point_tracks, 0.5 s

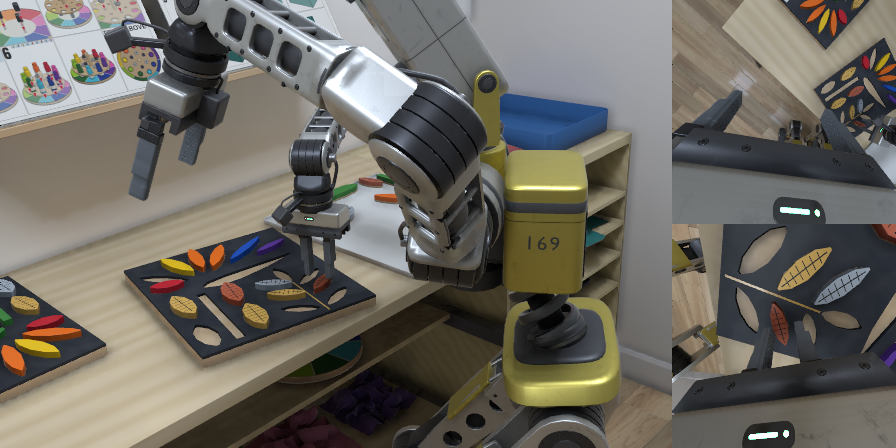R -29 80 1411, 6 92 38, -91 -10 40, 29. L -198 -63 920, -33 82 47, 28 -39 88, 110. Base. Camera 668, -7 -92 -38
0: (313.5, 205.4, 1.366)
1: (331.1, 269.8, 1.402)
2: (306.2, 266.3, 1.421)
10: (189.7, 74.5, 0.864)
11: (189.6, 151.0, 0.977)
12: (137.0, 188.0, 0.863)
base: (0.000, 0.000, 0.000)

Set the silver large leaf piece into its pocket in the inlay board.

0: (307.0, 182.1, 1.442)
1: (329.2, 244.3, 1.474)
2: (295.0, 240.1, 1.502)
10: (189.7, 74.4, 0.864)
11: (189.6, 151.0, 0.977)
12: (137.0, 187.8, 0.863)
